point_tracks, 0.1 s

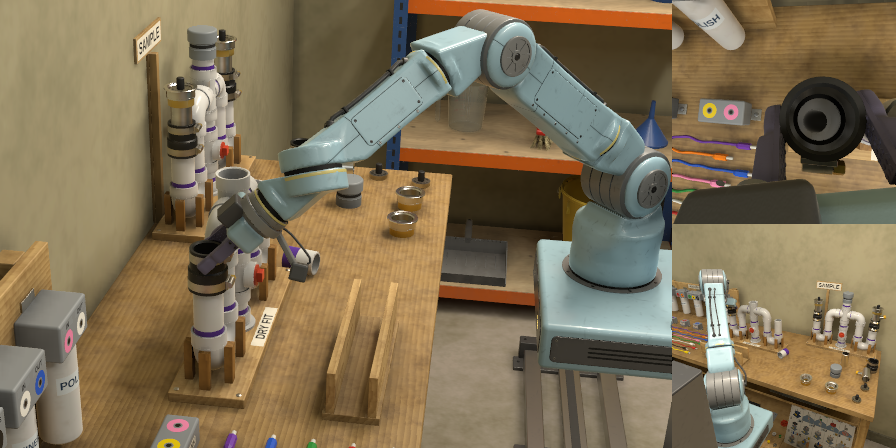R -173 52 1505, -74 63 21, -10 -42 90, 48. Base. Camera 903, 3 -91 -42
0: (271.7, 204.8, 1.480)
1: (206.2, 273.3, 1.475)
2: (206.5, 250.7, 1.536)
base: (0.000, 0.000, 0.000)

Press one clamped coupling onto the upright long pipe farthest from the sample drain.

0: (268.3, 217.0, 1.487)
1: (205.0, 284.8, 1.488)
2: (205.5, 266.0, 1.539)
